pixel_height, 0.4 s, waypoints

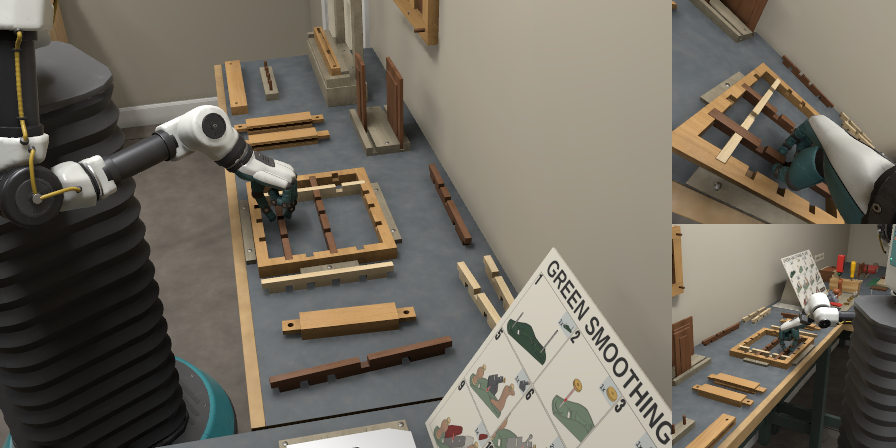R -145 772 1215, 4 100 -5, 99 -3 16, 6, tips 15 32 124, 16 61 125, 7 44 66, -10 41 59, -21 39 55. Base. Camera 797, -3 55 83, 100 5 0

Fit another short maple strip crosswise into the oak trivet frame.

R291200060500500500501t500500500i499501500m499499506r500499506l501500503
